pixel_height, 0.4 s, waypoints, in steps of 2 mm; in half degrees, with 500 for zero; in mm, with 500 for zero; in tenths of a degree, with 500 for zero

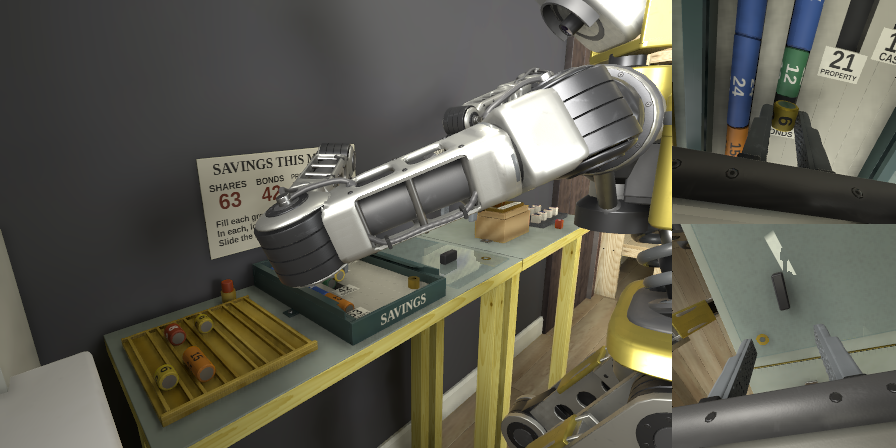R 273 211 841, 0 100 0, -65 0 76, 61. L -14 266 676, -5 100 6, 78 0 63, 24. Base. Camera 1125, -1 25 97, 100 5 0

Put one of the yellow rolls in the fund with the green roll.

R458213457 L335278418500500500476 B500500500
